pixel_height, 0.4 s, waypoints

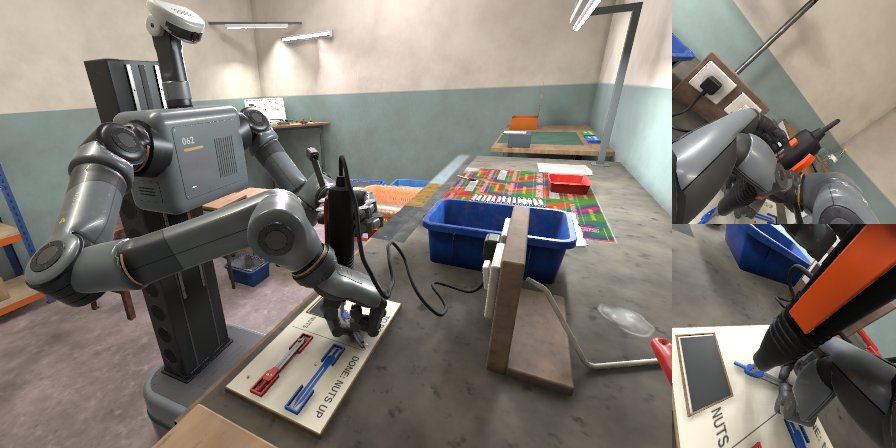R 17 358 434, -2 100 0, 99 2 12, 0, tips 17 34 108, 24 53 109, 6 45 63, -13 39 58. L -1 184 486, -30 0 -95, -95 1 30, 37, tips 18 -20 124, 26 -75 125, 6 -74 124, -13 -37 60. Base. Camera 370, -2 37 93, 100 5 0

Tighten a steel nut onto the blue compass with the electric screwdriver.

R356333011500500500501t501508496i499492495m500500500r500501500 L340217186500500500485t505464488i498518496m500517494r500500500
